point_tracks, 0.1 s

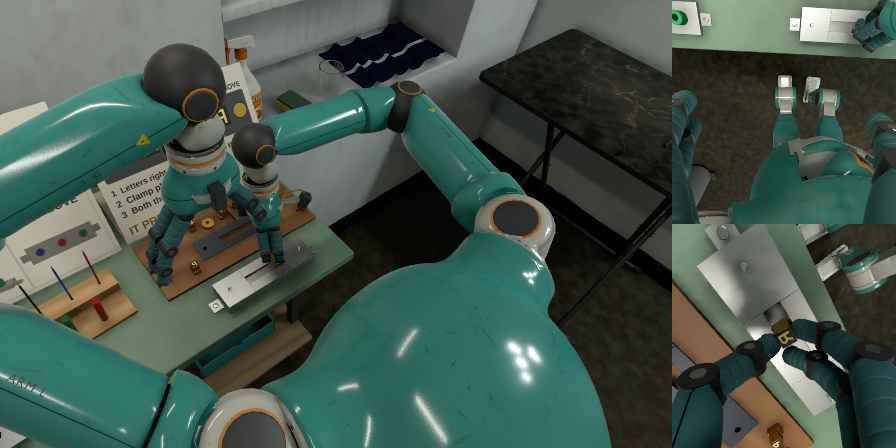R -123 53 883, 2 75 66, 22 64 -74, 3, tips 0 -11 145, 12 13 147, -12 6 145. L -161 24 601, -10 64 76, 76 -45 47, 126, tips 0 75 145, 12 -74 147, -12 -74 147. Base. Camera 1540, 10 -64 -76
0: (262.8, 201.5, 0.804)
1: (269.8, 246.4, 0.892)
2: (271.2, 254.8, 0.875)
3: (0.000, -0.011, 0.145)
4: (0.012, 0.013, 0.147)
5: (-0.012, 0.006, 0.145)
10: (199.8, 174.8, 0.509)
11: (258.2, 216.6, 0.635)
12: (158.2, 269.0, 0.566)
13: (0.000, 0.075, 0.145)
14: (0.012, -0.074, 0.147)
15: (-0.012, -0.074, 0.147)
base: (0.000, 0.000, 0.000)

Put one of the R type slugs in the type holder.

0: (262.3, 200.8, 0.808)
1: (270.5, 246.9, 0.893)
2: (271.7, 253.9, 0.878)
3: (0.000, -0.009, 0.145)
4: (0.012, 0.009, 0.145)
10: (199.7, 174.9, 0.509)
11: (258.2, 216.6, 0.635)
12: (158.2, 269.0, 0.566)
